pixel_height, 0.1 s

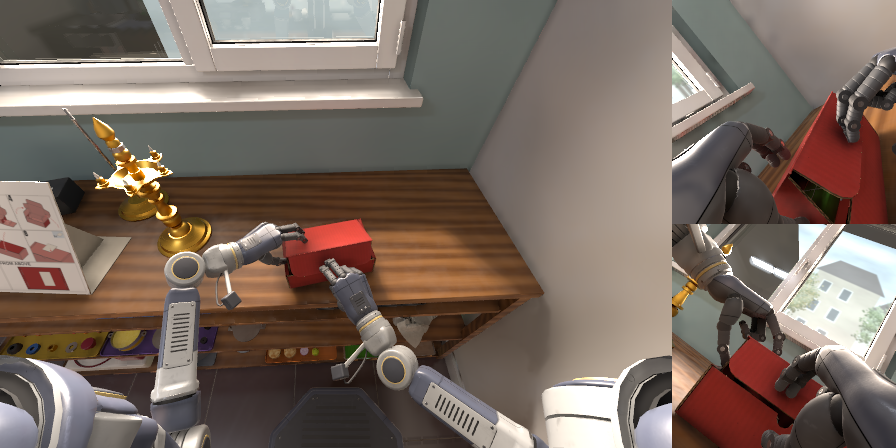R -16 553 289, -42 56 72, -29 -83 48, 42, tips 15 18 124, 23 75 126, 6 76 125, -10 40 66, -22 39 59. L -111 524 355, 47 80 36, -63 60 -50, 62, tips 15 -8 125, 24 -85 126, 6 -85 126, -10 -41 66, -21 -39 60. Base. Head 0 50. Camera 633, 0 77 64, 100 0 0

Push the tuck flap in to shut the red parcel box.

R329277080500500500499t500500500i500500500m500499500r500500499l500500500 L292249103501500499501t500500500i500500500m500500500r500500500l499500499 B500500500
